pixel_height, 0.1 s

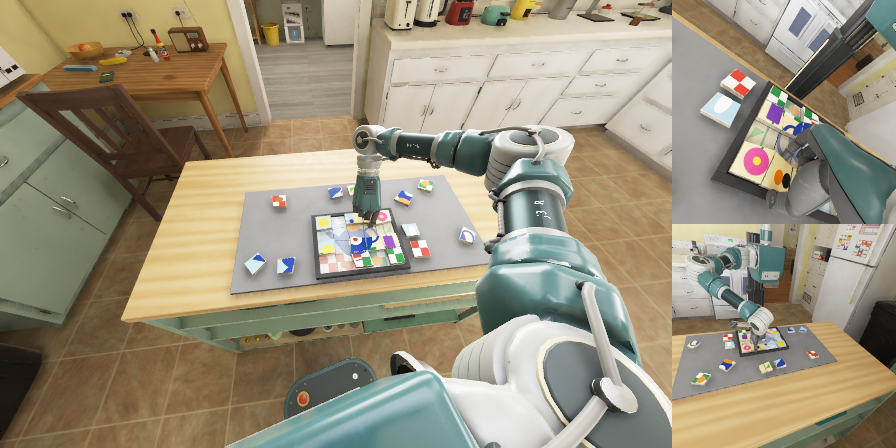R 100 541 419, 0 100 8, -2 8 -100, 28, tips 15 17 125, 15 76 125, 7 45 62, -10 42 56, -22 42 51. Base. Camera 577, 0 81 58, 100 0 0

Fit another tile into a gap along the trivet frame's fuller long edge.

R368215036500500500503t500498500i500502500m500500501r500500500l501499501 B500500500
